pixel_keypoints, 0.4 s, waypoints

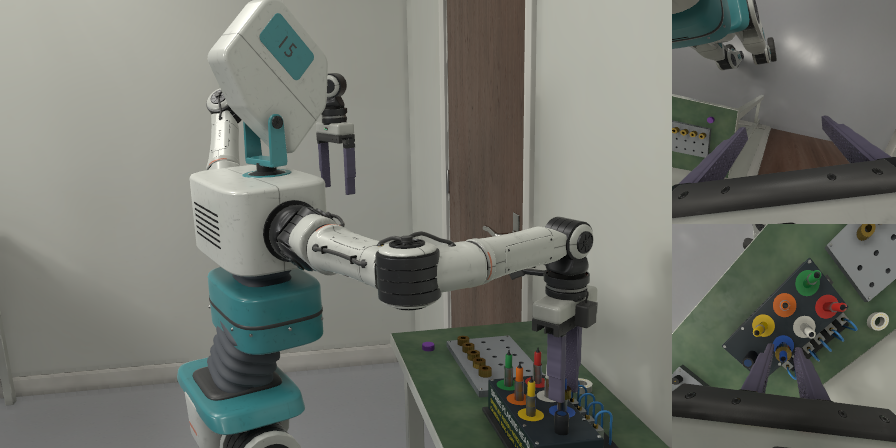R 378 273 1113, 6 97 23, 72 -20 67, 35. L 5 -99 1757, 5 97 23, -45 -18 87, 128. Base. Camera 652, -5 -97 -23

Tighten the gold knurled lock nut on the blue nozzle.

R727641501733754492718732507 B500500500
